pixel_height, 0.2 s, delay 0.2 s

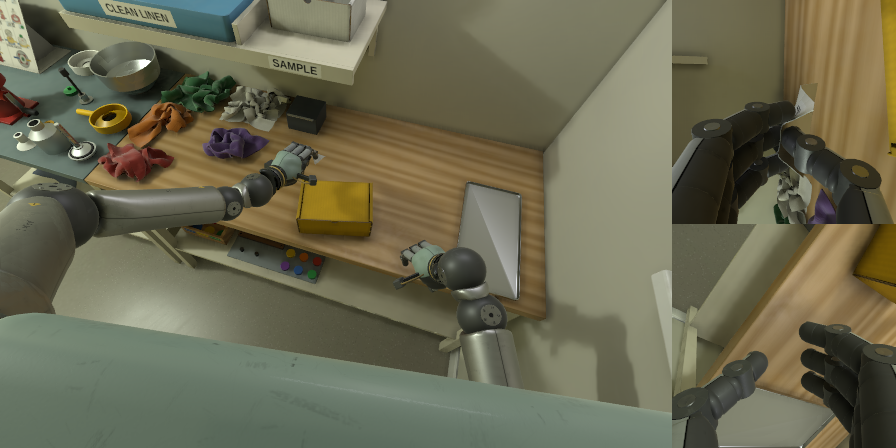R 202 703 300, -5 91 41, -44 -39 81, 25, tips 0 -22 145, 23 21 146, 0 21 146, -23 21 147. L -81 659 625, 44 37 82, -17 93 -33, 0, tips 0 6 144, 23 -1 144, 0 -6 147, -23 0 144. Base. Head 8 59. Camera 838, 0 86 51, 100 0 0

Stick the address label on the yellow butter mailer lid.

R418266136500500500501t500500500i500500500m500500500r500500500 L306154181500500500501t500493497i500501500m500513494r500501500 B501500500
